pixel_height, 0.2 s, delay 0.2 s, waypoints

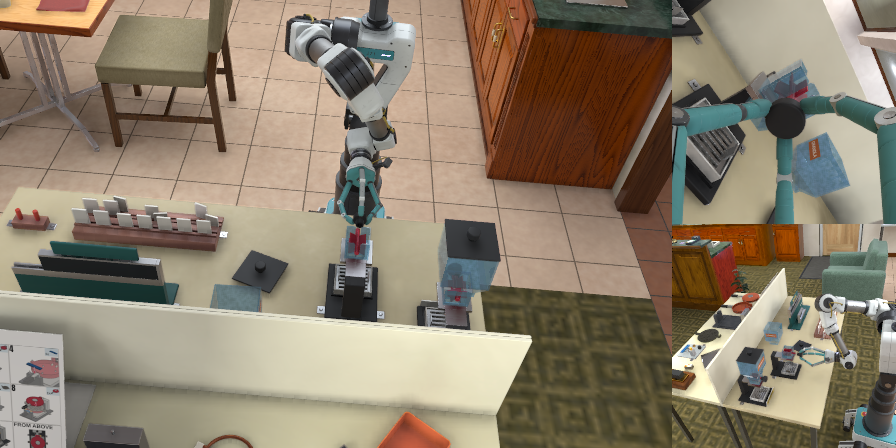R 138 1187 1185, -2 7 -100, -87 -50 -2, 28, tips 0 -19 199, 19 12 199, -18 11 199. Camera 1357, 4 71 70, 100 -6 0

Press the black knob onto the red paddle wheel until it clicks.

R358221168500500500485t500522493i467481485m532482485
